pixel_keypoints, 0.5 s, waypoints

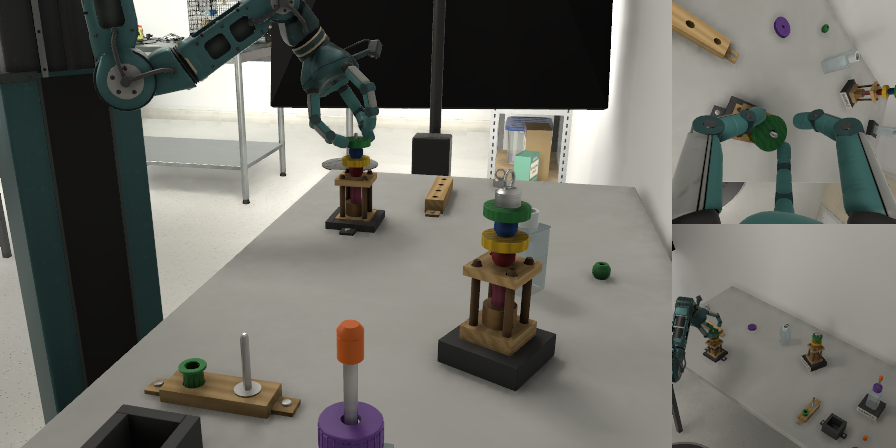R 40 -149 1080, 46 87 -19, -36 -1 -93, 42, tips 0 -34 152, 18 11 149, -29 17 152. Base. Camera 372, -1 -94 -33

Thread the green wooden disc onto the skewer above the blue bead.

R490260497532357506515345489t500492500i514508503m493503500
